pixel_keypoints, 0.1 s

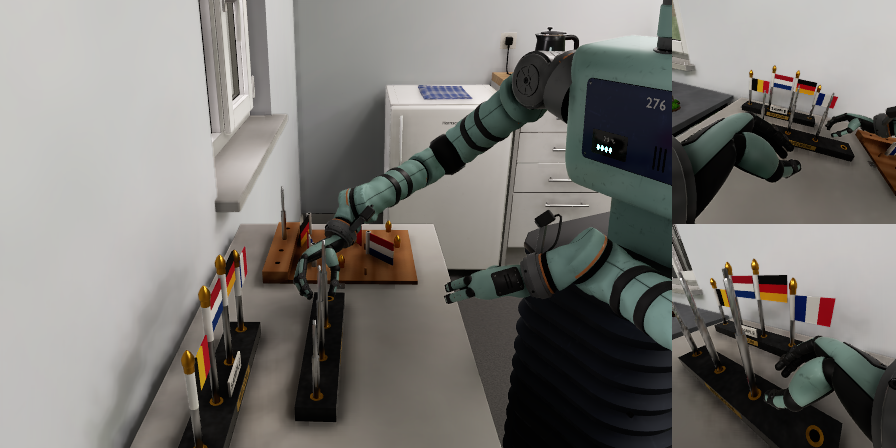R -29 124 1069, 11 91 -40, -99 5 -15, 28, tips 12 19 105, 20 59 105, 5 59 106. L 192 101 906, -38 25 89, 88 -19 43, 13, tips 13 -26 105, 18 -52 105, 4 -52 105. Base. Camera 589, -1 -92 -38

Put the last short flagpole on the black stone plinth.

R477505506497592505469595506t500498500i500502500m500503500 L669569508629585508610594506t500499500i500500500m500500500 B500500500
